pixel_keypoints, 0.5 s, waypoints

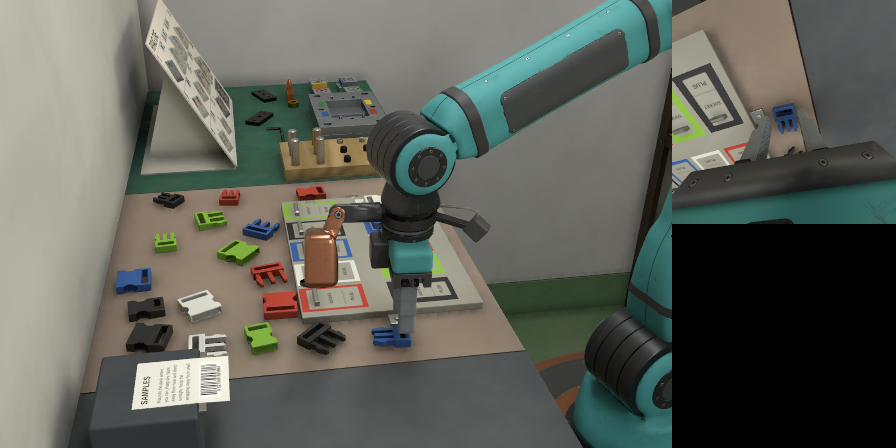R 88 115 1003, 1 88 47, 6 47 -88, 37. Camera 614, -1 -88 -47

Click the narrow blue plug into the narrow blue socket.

R568539514
